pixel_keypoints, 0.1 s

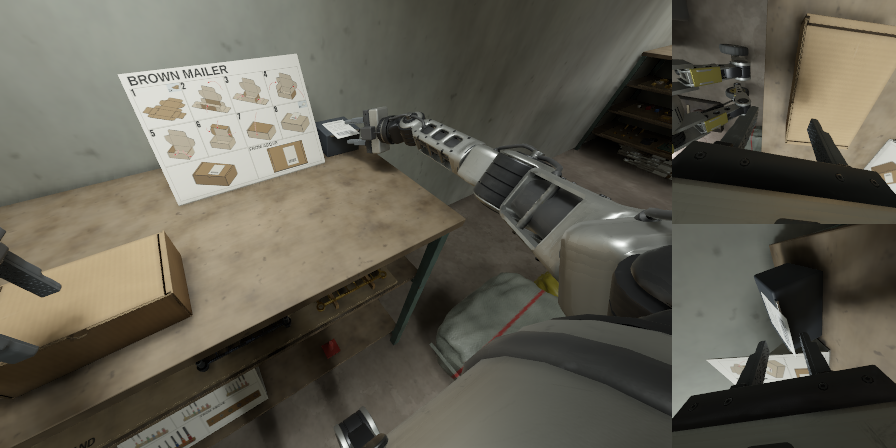R 45 -274 738, -68 -23 69, 15 88 44, 44. L -335 101 273, 9 68 73, -41 -64 65, 69. Base. Head -29 45. Camera 414, 0 -71 -70

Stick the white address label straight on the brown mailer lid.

R547359500512350507514372494 B500500500 E501500
